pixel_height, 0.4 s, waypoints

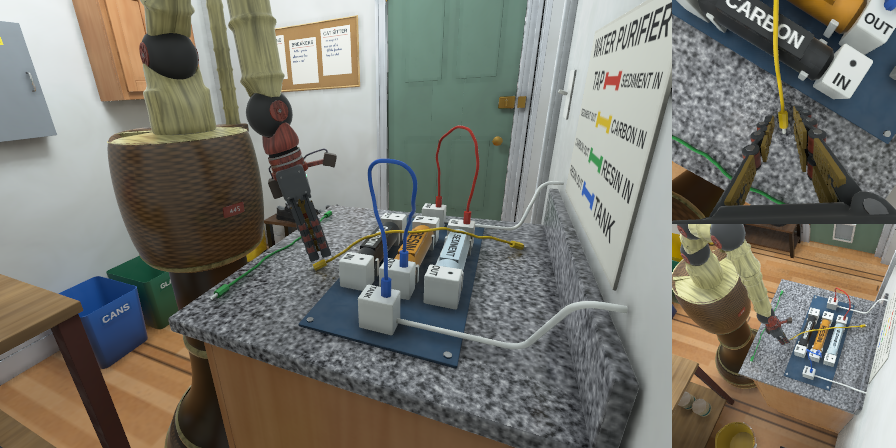R -57 299 656, 23 97 3, 13 0 -99, 28. Base. Camera 357, -2 36 93, 100 6 0

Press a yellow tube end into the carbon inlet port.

R322258027501498498500 B500500500
